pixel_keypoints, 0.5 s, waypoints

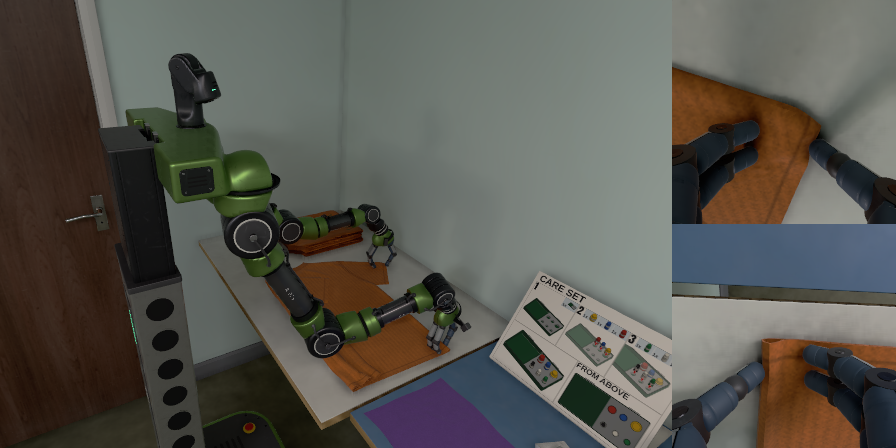R 326 374 1347, -6 91 40, -77 21 -60, 31, tips 0 -24 146, 12 24 147, -12 24 147. L 183 162 1791, -5 91 40, 98 -3 19, 40, tips 0 29 145, 12 -28 146, -12 -28 146. Base. Camera 919, 3 -91 -42

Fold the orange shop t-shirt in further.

R608633498604678493598684501t500509500i500491500m500490500 L544520500546559499535559500t500493500i500508500m500507500 B500500500
